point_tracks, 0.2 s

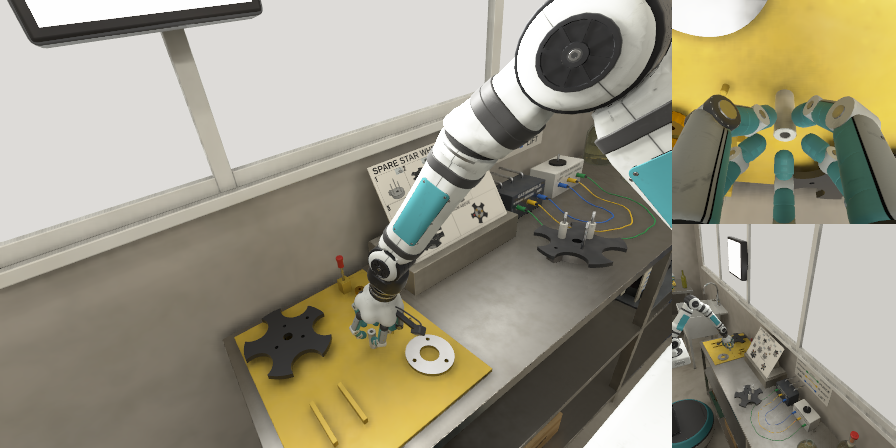R 86 249 780, -7 74 67, -99 -15 5, 32, tips 0 -24 147, 23 -8 147, 14 19 147, -14 20 146, -23 -8 147. Base. Camera 1489, -16 -86 -48
0: (379.5, 298.5, 0.700)
1: (382.1, 330.2, 0.778)
2: (360.3, 326.6, 0.781)
3: (0.000, -0.024, 0.147)
4: (0.023, -0.008, 0.147)
5: (0.014, 0.019, 0.147)
6: (-0.014, 0.020, 0.146)
7: (-0.023, -0.008, 0.147)
base: (0.000, 0.000, 0.000)

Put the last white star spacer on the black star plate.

0: (380.1, 302.9, 0.705)
1: (382.6, 333.9, 0.784)
2: (360.8, 330.2, 0.787)
3: (0.000, -0.024, 0.146)
5: (0.014, 0.020, 0.146)
